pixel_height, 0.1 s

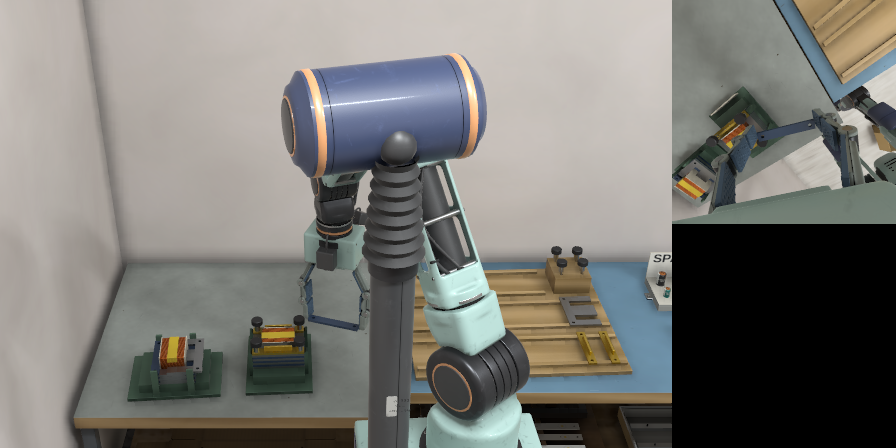R -8 1039 1395, 0 100 0, 94 -1 -34, 95. Base. Camera 1170, 0 52 85, 100 1 0

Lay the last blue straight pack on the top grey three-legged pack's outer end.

R302314130500532501491 B500500500
